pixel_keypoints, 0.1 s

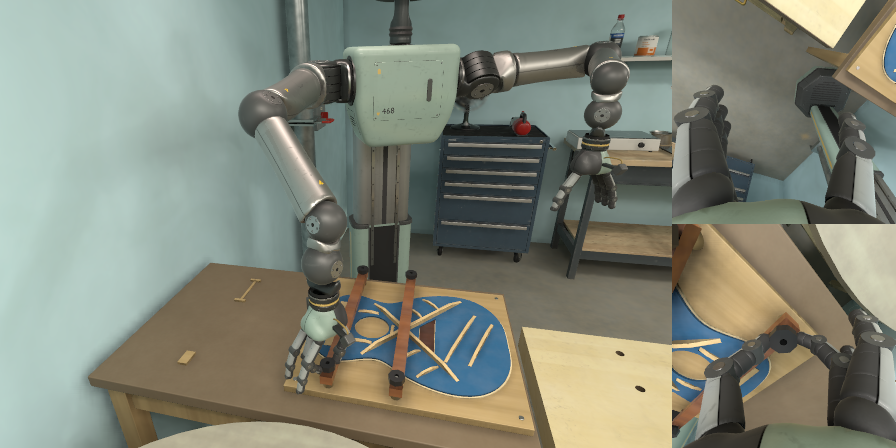R -18 286 811, 3 92 40, -81 25 -52, 26, tips 0 -23 144, 23 78 145, 0 20 146, -23 77 145. L 656 -57 1050, 3 91 41, -98 10 -14, 126, tips 0 76 145, 23 -74 147, 0 -74 147, -23 -74 147. Base. Camera 670, -3 -91 -41

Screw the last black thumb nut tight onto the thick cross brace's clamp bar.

R488633501497700494484708509t500514495i500500500m500479492r500500500 L753402499718471500766463500 B500500500
